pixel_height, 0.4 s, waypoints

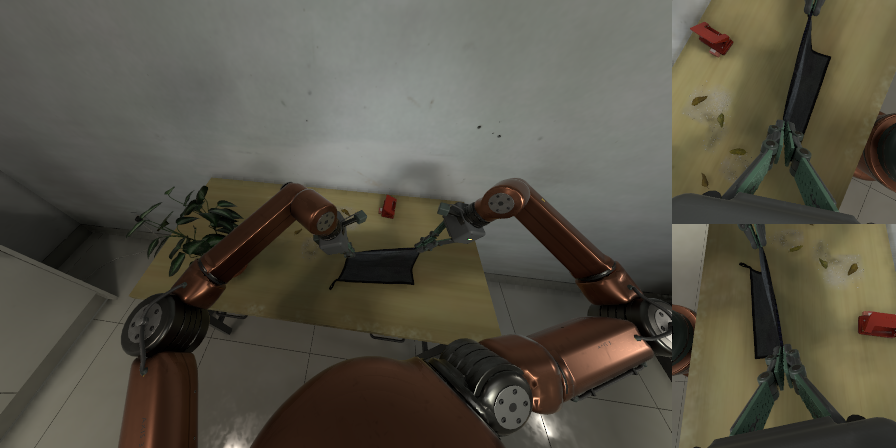R 272 612 373, -42 90 8, -9 -13 99, 2. L 43 612 354, 33 93 18, 6 17 -98, 4. Camera 744, 0 80 60, 100 0 0

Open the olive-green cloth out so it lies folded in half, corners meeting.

R415239089501501500498 L349243090501500500502
